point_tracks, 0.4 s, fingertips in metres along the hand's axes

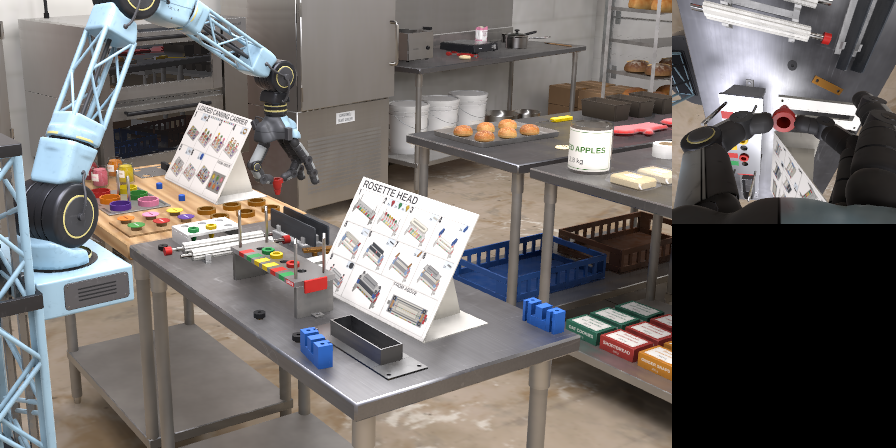R -153 -111 2492, 0 96 30, 80 -18 58, 25, tips 0 -25 157, 30 97 175, 0 23 159, -30 99 174. Base. Camera 841, 0 -96 -29
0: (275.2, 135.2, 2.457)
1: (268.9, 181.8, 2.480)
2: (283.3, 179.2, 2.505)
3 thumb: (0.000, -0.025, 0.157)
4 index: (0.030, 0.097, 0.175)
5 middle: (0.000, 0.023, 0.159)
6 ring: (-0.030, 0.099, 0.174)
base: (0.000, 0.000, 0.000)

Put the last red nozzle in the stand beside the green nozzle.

0: (280.1, 156.8, 2.363)
1: (275.3, 204.2, 2.392)
2: (286.6, 203.1, 2.402)
3 thumb: (0.000, -0.011, 0.150)
4 index: (0.030, 0.095, 0.176)
5 middle: (0.000, -0.001, 0.146)
6 ring: (-0.030, 0.095, 0.176)
